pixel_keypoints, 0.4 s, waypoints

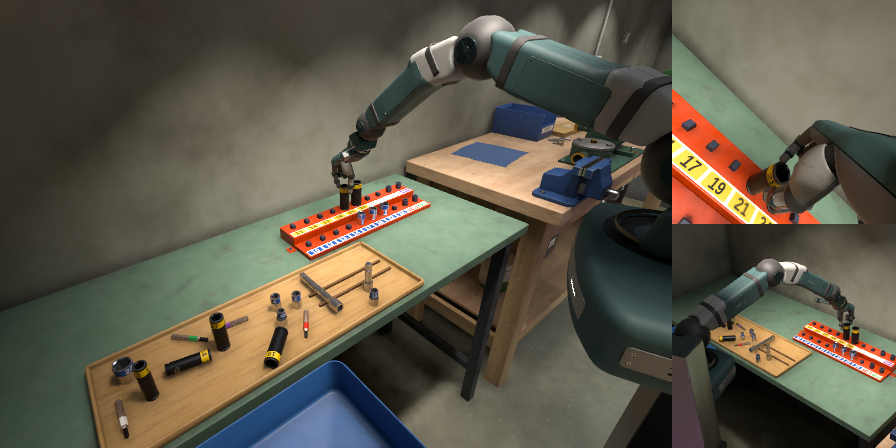R 24 -114 1102, 7 86 51, -59 -38 71, 24, tips 15 20 124, 15 74 126, 7 44 69. Base. Camera 554, -3 -87 -49

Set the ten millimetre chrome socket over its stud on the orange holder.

R505382495510442498504436493t500500500i500499499m499500505 B500500500
